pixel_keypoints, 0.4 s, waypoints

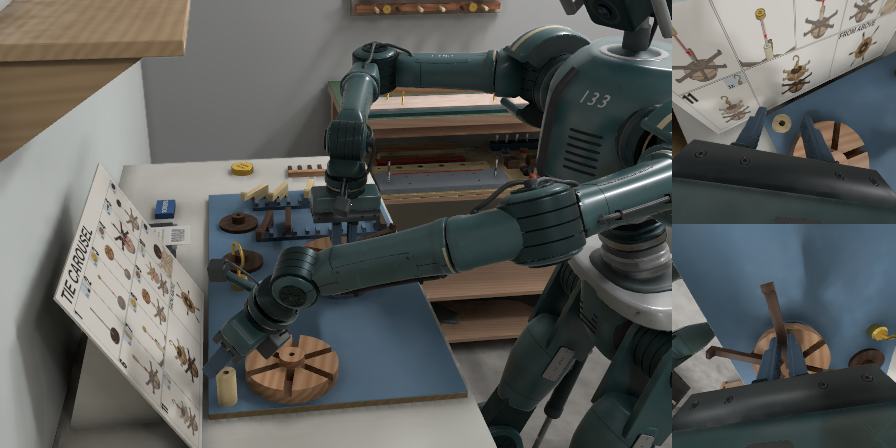R 13 51 1374, -2 88 47, -99 5 -14, 11. L -156 188 1127, -52 59 62, 51 -37 78, 48. Base. Camera 756, 1 -90 -44

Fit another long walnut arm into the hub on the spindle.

R507456504512549503501550505 L429633500 B500500500
